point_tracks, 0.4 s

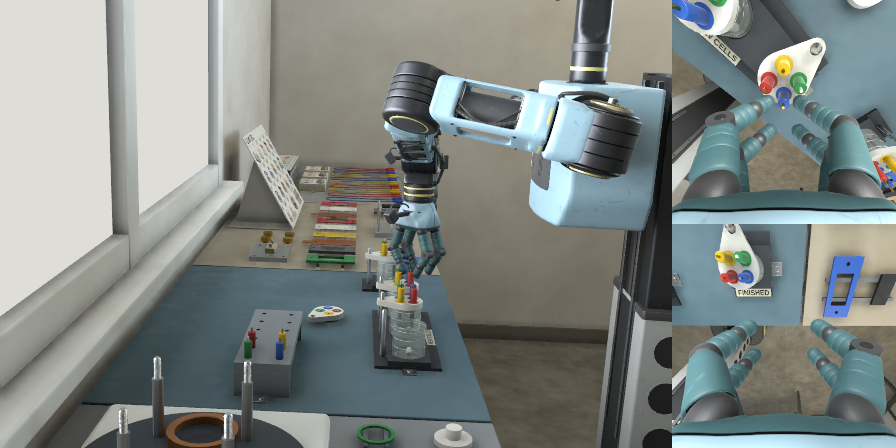R 196 -37 1753, -3 98 22, 2 -22 98, 55, tips 18 -35 131, 19 35 131, -19 36 131, -19 -35 131. L 158 86 1514, -2 98 20, -68 -16 71, 18, tips 19 17 132, 19 -17 131, -19 -16 131, -19 17 131. Base. Camera 1313, 3 -98 -22
0: (424.0, 154.5, 1.727)
1: (422.3, 210.0, 1.716)
2: (419.5, 203.6, 1.789)
3: (0.018, -0.035, 0.131)
4: (0.019, 0.035, 0.131)
5: (-0.019, 0.036, 0.131)
6: (-0.019, -0.035, 0.131)
10: (417.5, 206.7, 1.490)
11: (407.8, 264.7, 1.527)
12: (422.4, 268.5, 1.500)
13: (0.019, 0.017, 0.132)
14: (0.019, -0.017, 0.131)
15: (-0.019, -0.016, 0.131)
16: (-0.019, 0.017, 0.131)
base: (0.000, 0.000, 0.000)

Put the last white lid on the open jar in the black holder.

0: (424.0, 154.4, 1.727)
1: (422.3, 210.0, 1.716)
2: (419.5, 203.6, 1.789)
4: (0.019, 0.036, 0.131)
6: (-0.019, -0.036, 0.131)
10: (391.4, 182.8, 1.471)
11: (373.9, 240.3, 1.523)
12: (405.3, 247.5, 1.467)
13: (0.019, 0.038, 0.131)
14: (0.019, -0.039, 0.131)
15: (-0.019, -0.039, 0.131)
16: (-0.019, 0.039, 0.131)
